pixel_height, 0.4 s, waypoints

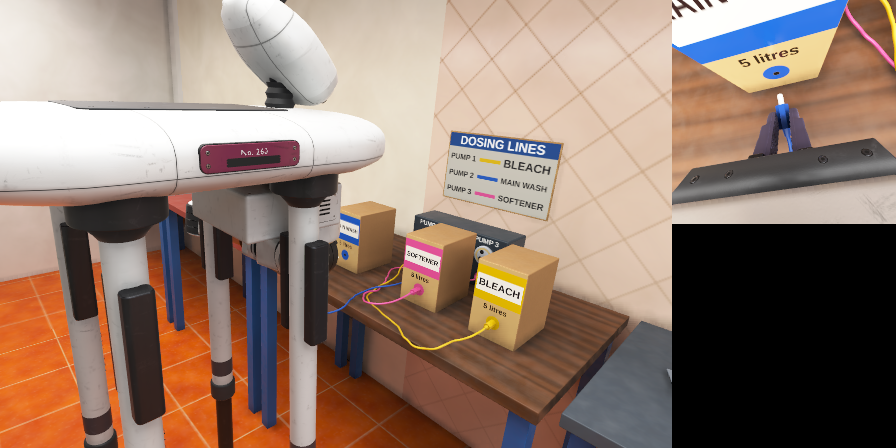R 8 561 1389, 40 84 37, 67 1 -74, 16. Base. Camera 624, 1 30 95, 100 -5 0

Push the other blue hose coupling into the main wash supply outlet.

R331255064500500500484 B500500500
